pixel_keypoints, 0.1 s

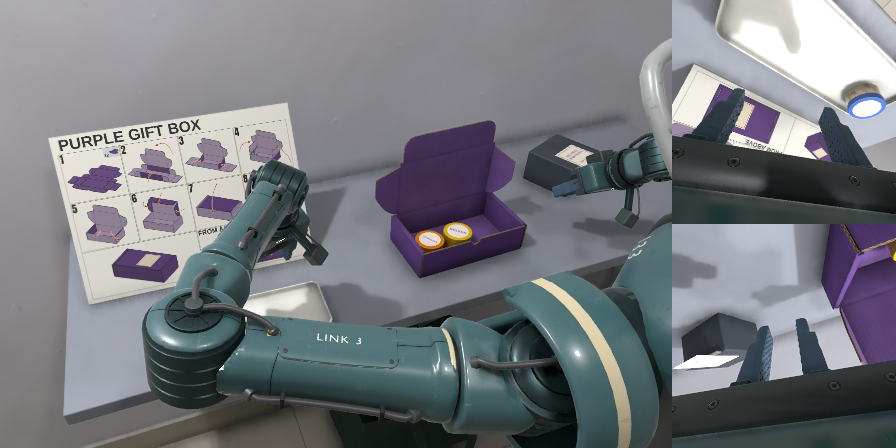R 447 -66 1069, -35 19 92, -91 14 -38, 26. L -119 65 910, -21 55 80, -78 40 -48, 79. Base. Camera 1569, -1 -78 -62

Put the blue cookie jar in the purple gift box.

R778423500 L399513483368591488423555484 B500500500
